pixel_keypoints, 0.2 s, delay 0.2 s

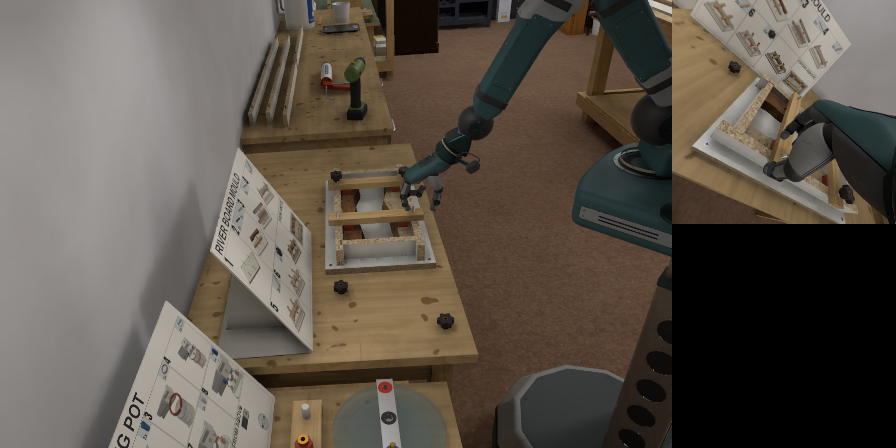R 202 -44 1252, 7 81 58, -99 -1 13, 28, tips 15 17 125, 15 76 125, 7 43 74. Base. Camera 732, -7 -84 -54

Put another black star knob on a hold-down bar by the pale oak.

R593447430604513436579517429t500500500i500500500m500500500 B500500500
